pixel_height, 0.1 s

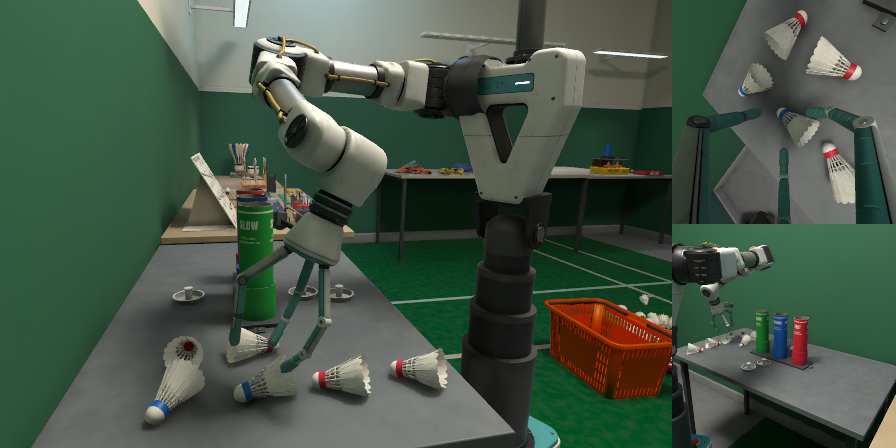R -94 297 570, -41 90 -15, 85 44 31, 77, tips 0 -45 199, 39 22 199, -39 22 199. Base. Camera 374, 0 20 98, 100 -2 0

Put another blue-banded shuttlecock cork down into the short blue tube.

R265370040499499500491t500502500i498499500m502499500 B500500500
